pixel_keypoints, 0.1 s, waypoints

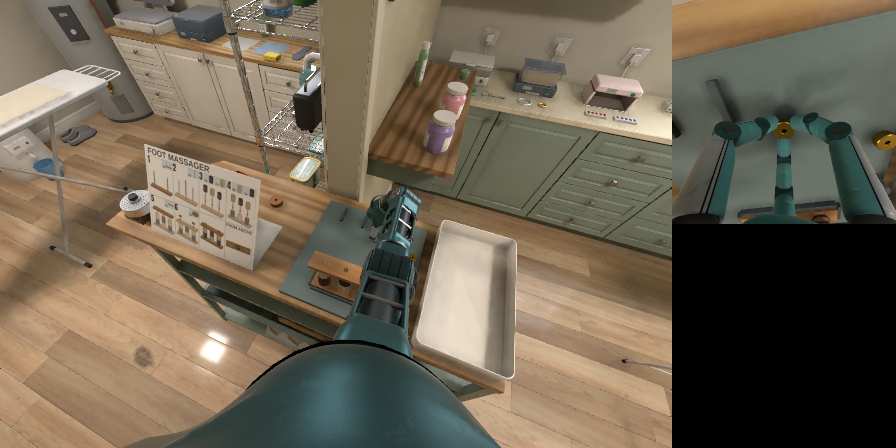R 145 34 927, 0 61 79, 44 71 -55, 19, tips 0 -17 152, 15 9 152, -17 10 153. Base. Camera 787, 0 -61 -79

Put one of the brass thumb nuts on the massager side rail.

R546476491539507488544515497t500517491i480489487m522488487 B500500500
